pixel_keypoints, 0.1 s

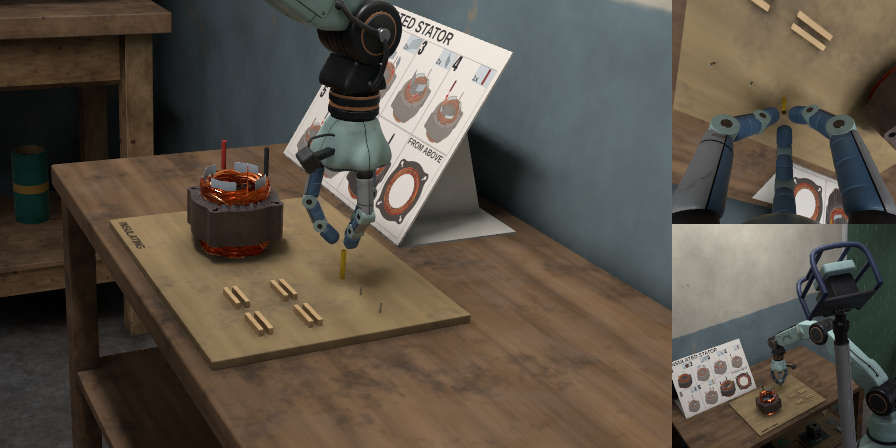R 12 11 1261, -6 93 37, -44 -36 82, 13, tips 0 -14 146, 13 7 147, -12 8 147. Base. Camera 1349, 5 -93 -37

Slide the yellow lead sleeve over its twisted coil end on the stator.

R514377501513524503503511500t500501500i499500500m501500500
